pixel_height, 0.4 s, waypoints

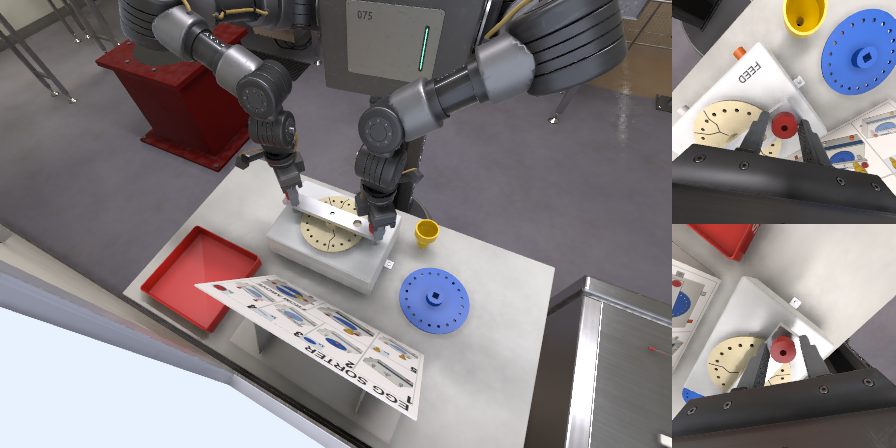R -150 626 501, 0 100 0, -39 0 92, 43. L 54 627 394, 0 100 0, 20 0 -98, 42. Base. Camera 787, -5 84 54, 100 6 0

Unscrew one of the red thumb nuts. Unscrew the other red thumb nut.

R290193161500613500500 L375226160500613500500 B500500500
